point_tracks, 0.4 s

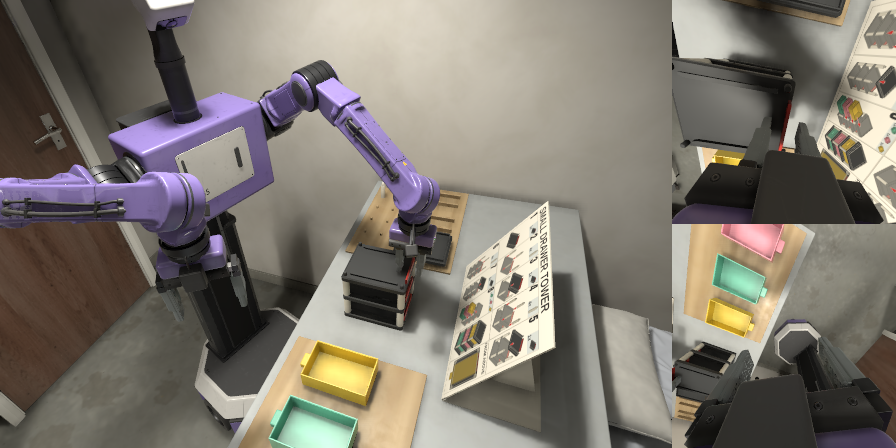R -210 133 654, 7 78 62, -97 20 -15, 94. L 175 102 920, 6 78 62, 93 19 -33, 36. Base. Camera 821, -7 -78 -62
0: (188.8, 249.3, 0.580)
1: (244.3, 294.6, 0.663)
2: (175.3, 310.2, 0.646)
10: (412.2, 226.9, 0.845)
11: (420.6, 269.0, 0.911)
12: (397.4, 263.6, 0.929)
base: (0.000, 0.000, 0.000)

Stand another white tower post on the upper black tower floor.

0: (188.7, 249.3, 0.580)
1: (244.2, 294.5, 0.663)
2: (175.3, 310.1, 0.646)
10: (411.0, 200.9, 0.882)
11: (418.4, 244.7, 0.944)
12: (397.9, 236.9, 0.970)
